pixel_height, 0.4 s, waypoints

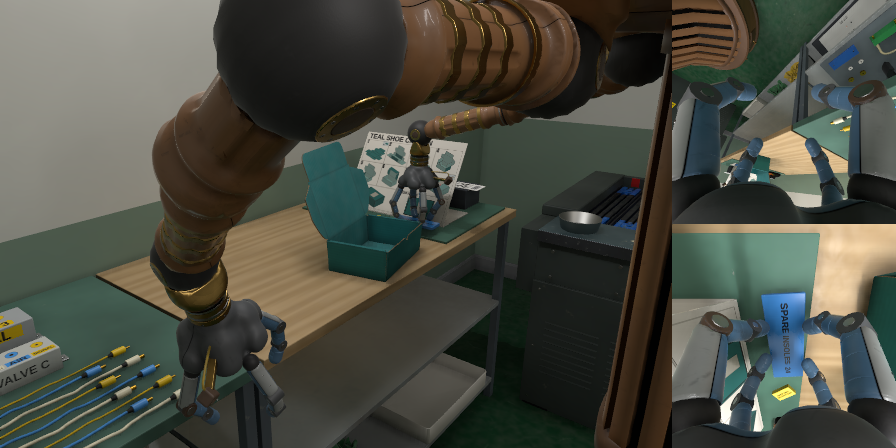R 264 588 1748, 0 100 1, -99 0 -10, 75, tips 0 -42 177, 46 2 177, 2 53 177, -38 -2 177. L -149 513 725, 13 92 38, -67 36 -65, 109, tips 0 64 179, 64 0 179, 0 -64 179, -65 0 179. Base. Camera 642, 0 33 94, 100 1 0

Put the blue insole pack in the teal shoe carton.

R417201108500500500484t500503499i493498498m498496499r507502497 L243383129500500500501t500500500i500500500m500500500r500500500 B500500500
